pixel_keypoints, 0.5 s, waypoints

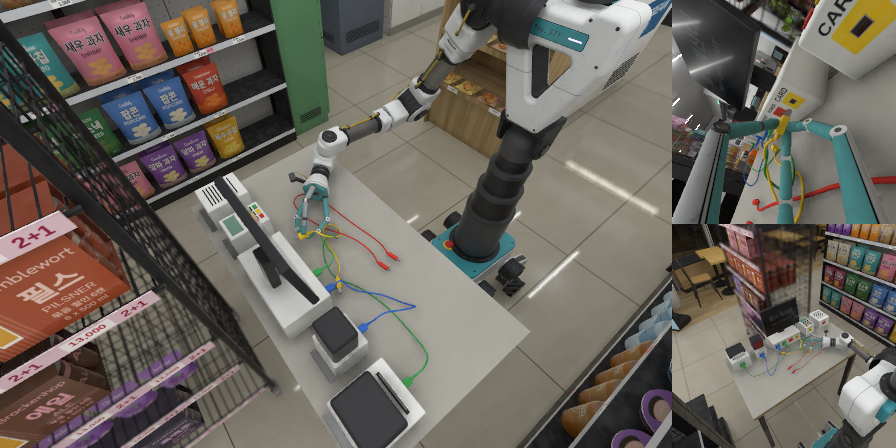R -87 29 928, -17 84 -52, 13 54 83, 6, tips 0 -13 198, 5 6 197, -4 6 197. Base. Camera 801, -6 -60 -80

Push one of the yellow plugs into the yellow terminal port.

R475464503464510500467519508t500519494i483487492m516487492 B500501500
